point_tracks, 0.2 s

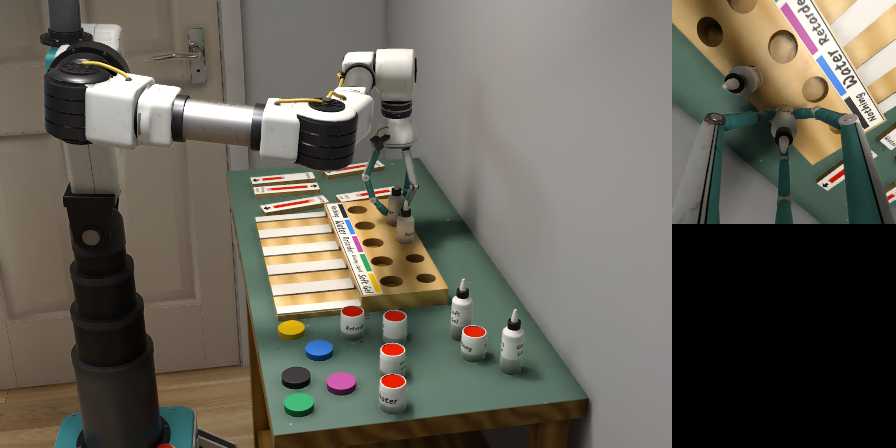R 122 -28 1874, 2 90 43, -49 -36 79, 28, tips 0 -20 198, 18 11 199, -18 11 198. Base. Camera 842, -1 -90 -43
0: (395.5, 153.4, 1.823)
1: (401.8, 213.2, 1.855)
2: (388.9, 204.9, 1.893)
3: (0.000, -0.020, 0.198)
4: (0.018, 0.011, 0.199)
5: (-0.018, 0.011, 0.198)
base: (0.000, 0.000, 0.000)

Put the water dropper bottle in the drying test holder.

0: (395.5, 156.2, 1.826)
1: (399.7, 214.6, 1.864)
2: (390.9, 208.8, 1.890)
3: (0.000, -0.007, 0.194)
4: (0.000, 0.001, 0.193)
5: (0.000, 0.000, 0.192)
